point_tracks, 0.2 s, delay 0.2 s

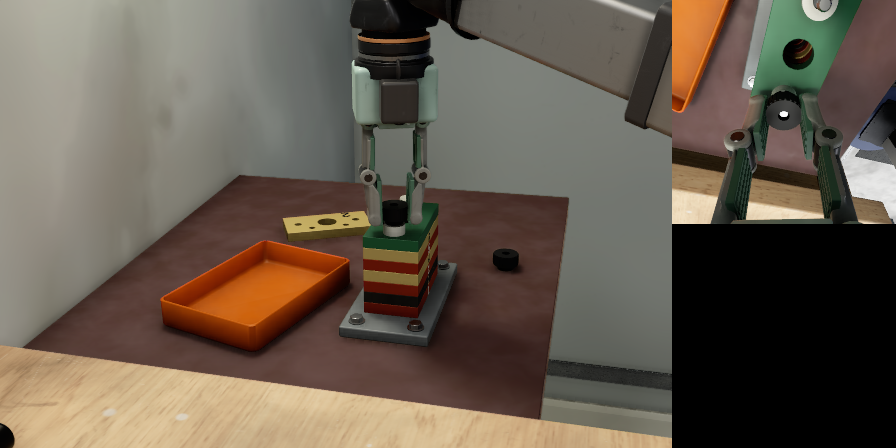R 55 -17 808, 3 93 36, 100 -4 4, 23. Base. Camera 399, -3 -93 -36
0: (393.0, 77.6, 0.765)
1: (370.2, 206.0, 0.807)
2: (416.4, 204.0, 0.809)
base: (0.000, 0.000, 0.000)

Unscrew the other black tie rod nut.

0: (394.4, 78.1, 0.764)
1: (370.9, 211.4, 0.795)
2: (416.7, 199.5, 0.822)
